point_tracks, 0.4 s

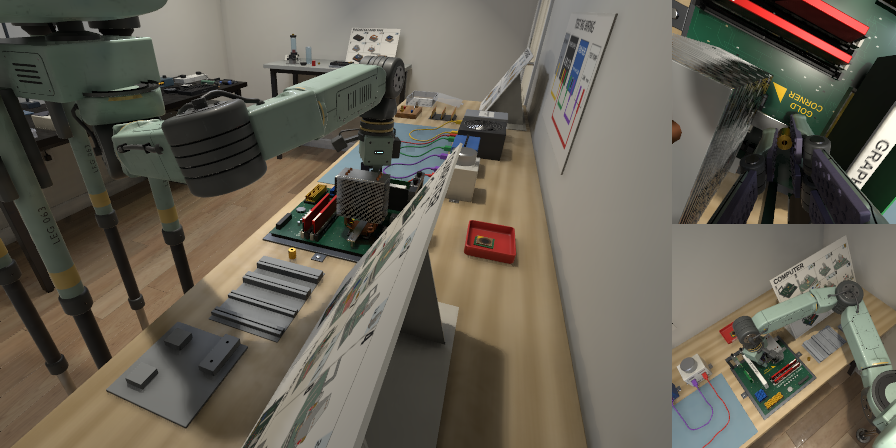R 73 -46 770, -3 88 47, -7 -47 88, 11. Base. Camera 410, 1 -86 -51
0: (374.2, 145.1, 0.714)
1: (370.8, 204.4, 0.757)
2: (368.6, 198.2, 0.784)
base: (0.000, 0.000, 0.000)

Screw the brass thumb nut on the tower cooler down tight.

0: (373.8, 144.7, 0.715)
1: (364.9, 202.7, 0.762)
2: (373.9, 199.2, 0.779)
